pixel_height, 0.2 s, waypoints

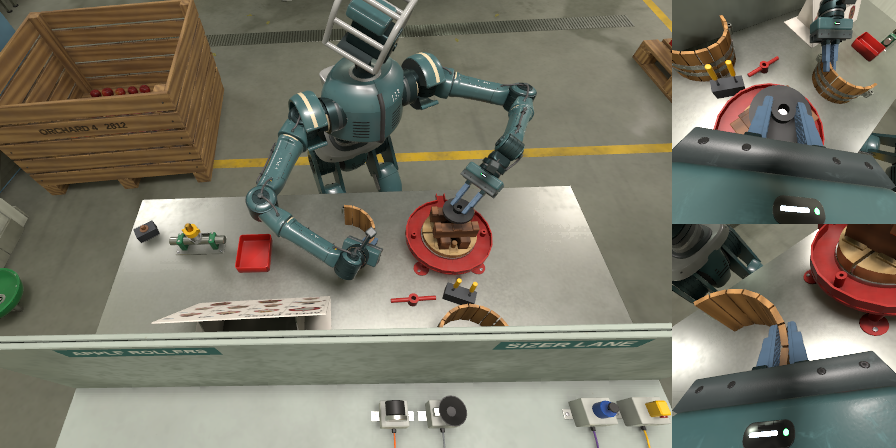R 67 1013 599, 37 59 72, 89 0 -45, 12. L 324 894 638, -61 60 -52, -65 -1 76, 31. Base. Camera 1116, -4 84 55, 100 5 0

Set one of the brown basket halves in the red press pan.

R371238111500500500488 L459206217500500500469 B500500500
